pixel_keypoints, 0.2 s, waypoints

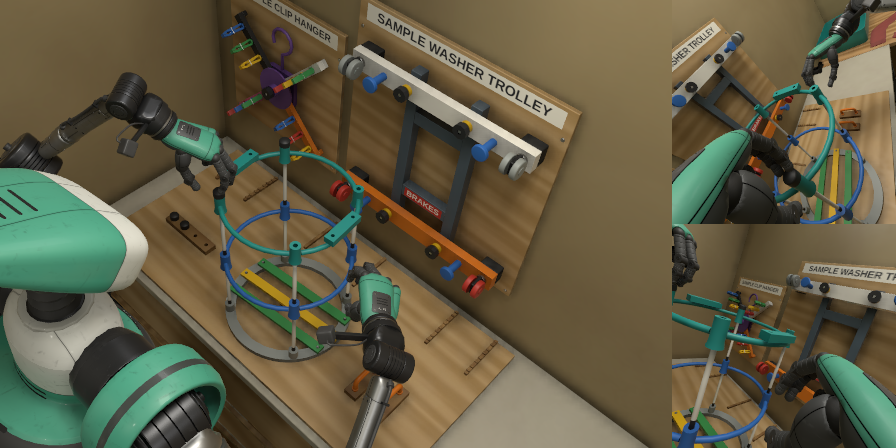R 30 126 1323, -31 9 95, 22 -96 16, 36, tips 15 22 124, 24 72 125, 7 72 125, -10 40 66, -21 39 59. L -235 -72 1346, 6 67 74, -100 0 8, 35, tips 15 -23 124, 24 -71 126, 7 -74 127, -10 -40 66, -21 -39 60. Base. Camera 2204, 6 -66 -75

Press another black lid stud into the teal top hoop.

R539602500512622501519582500t500500500i500500499m500500500r500500500l500500499 L359361496356435496388435496t500501500i500499499m500501498r500500500l500499499 B500500500
